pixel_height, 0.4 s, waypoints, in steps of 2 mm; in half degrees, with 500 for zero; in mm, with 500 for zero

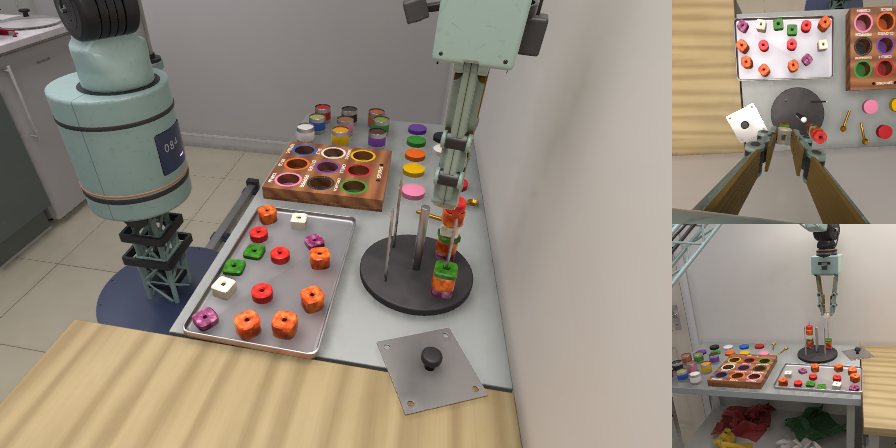R 153 288 491, -2 100 1, 36 0 93, 28. Camera 1365, 1 59 81, 100 -1 0

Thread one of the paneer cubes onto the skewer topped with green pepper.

R462190532500488498498
